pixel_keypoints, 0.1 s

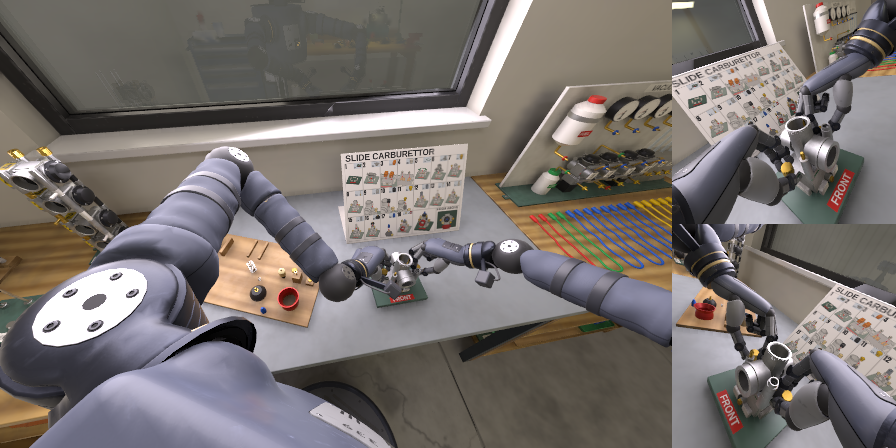R 225 125 626, -36 64 68, -66 -69 30, 3, tips 16 37 123, 22 48 122, 6 62 126, -10 41 62, -21 40 56. L 129 134 618, 40 54 74, -35 83 -43, 10, tips 18 -35 124, 24 -62 125, 6 -59 125, -9 -40 61, -21 -40 55. Base. Head 32 48. Camera 632, 0 -67 -74

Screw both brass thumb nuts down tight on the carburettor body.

R610533485581568502578561500t501518493i499494498m499482492r500500498l500501499 L532534519543576506547566495t499477490i497513495m500509496r499500497l500501499
